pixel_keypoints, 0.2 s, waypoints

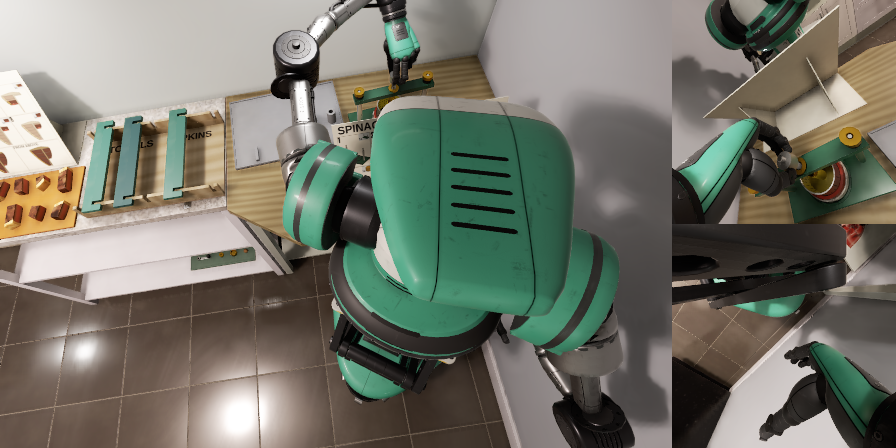R 427 284 926, 27 96 6, 4 -7 100, 96, tips 15 -12 123, 21 106 124, 4 106 125, -13 107 122, -28 104 102. L 161 -407 948, 10 40 91, -32 -86 41, 21, tips 15 -28 124, 23 -65 125, 7 -65 125, -10 -43 56, -22 -42 51. Base. Camera 1778, -8 -40 -91

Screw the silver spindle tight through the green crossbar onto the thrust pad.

R646593500 L561219499556272497558282503t500495499i500502500m500502499r500500500l501501500 B500500500
